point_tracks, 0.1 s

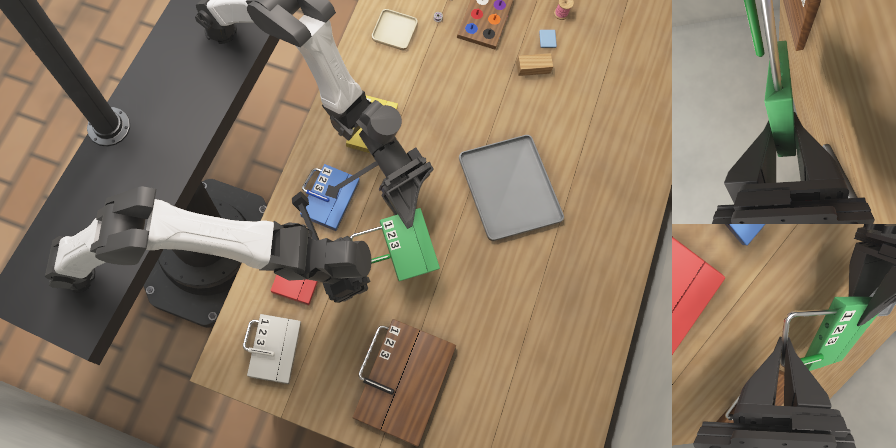R 34 52 1322, 50 16 85, 81 -44 -39, 5. L 133 -2 1343, 53 84 -11, -2 15 99, 20. Camera 1372, -3 -32 -95
0: (319.8, 242.1, 1.219)
1: (347.7, 254.0, 1.326)
2: (358.6, 248.3, 1.317)
10: (371.3, 169.2, 1.357)
11: (404.1, 223.6, 1.363)
12: (406.5, 220.6, 1.324)

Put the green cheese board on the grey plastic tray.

0: (322.8, 241.4, 1.221)
1: (351.7, 252.6, 1.327)
2: (360.6, 248.0, 1.319)
10: (371.3, 169.2, 1.357)
11: (404.3, 223.3, 1.358)
12: (406.1, 221.0, 1.329)
